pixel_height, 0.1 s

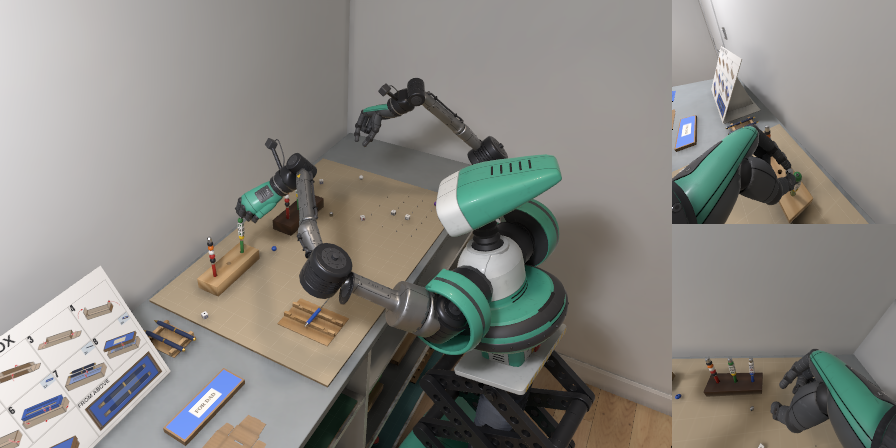R 84 820 1570, -39 88 -27, -58 0 81, 11, tips 15 29 124, 15 66 126, 6 43 74, -10 40 66, -21 39 60. L -243 902 1303, -40 82 42, 72 -1 69, 1, tips 15 -34 124, 17 -56 125, 6 -45 63, -10 -43 56, -22 -42 51. Base. Camera 1092, 0 58 81, 100 -1 0

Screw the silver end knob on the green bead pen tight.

R361139273t500500500i500500500m500500500r500500500l500499500 L241211192500497501499t501489496i502511496m500501501r500500500l501501501 B500500500
